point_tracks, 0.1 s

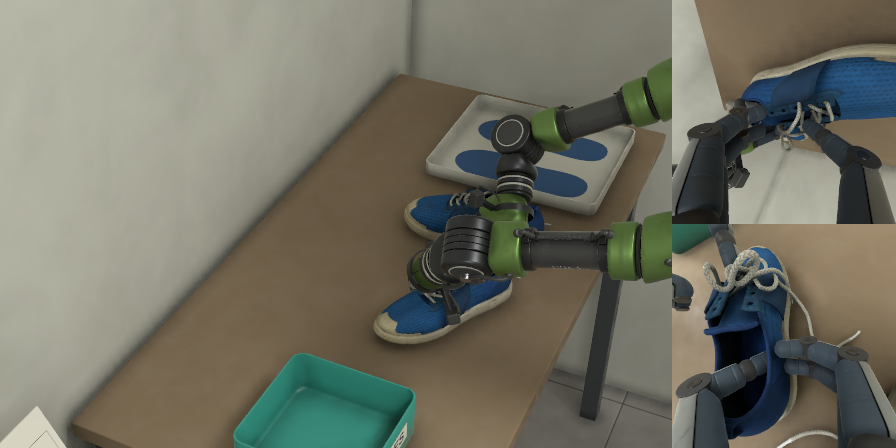R 215 77 1869, -56 81 17, -48 -49 73, 1, tips 0 -15 127, 12 0 126, -12 7 129. L 186 85 1773, 31 15 94, -93 26 26, 40, tips 0 29 145, 12 -27 147, -12 -28 146. Base. Camera 1213, -1 -81 -59
0: (506.1, 211.0, 1.848)
1: (467.6, 272.7, 1.861)
2: (460.4, 266.1, 1.876)
3: (0.000, -0.015, 0.127)
4: (0.012, 0.000, 0.126)
5: (-0.012, 0.007, 0.129)
10: (436.1, 268.4, 1.660)
11: (434.8, 281.5, 1.780)
12: (470.9, 272.2, 1.765)
13: (0.000, 0.029, 0.145)
14: (0.012, -0.027, 0.147)
15: (-0.012, -0.028, 0.146)
base: (0.000, 0.000, 0.000)

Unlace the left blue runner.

0: (508.3, 216.7, 1.851)
1: (467.7, 276.8, 1.866)
2: (460.9, 270.2, 1.880)
3: (0.000, 0.000, 0.118)
4: (0.012, -0.005, 0.124)
5: (-0.012, -0.004, 0.123)
10: (433.7, 269.0, 1.660)
11: (434.2, 281.7, 1.779)
12: (467.1, 273.2, 1.765)
13: (0.000, 0.024, 0.145)
14: (0.012, -0.022, 0.147)
15: (-0.012, -0.023, 0.146)
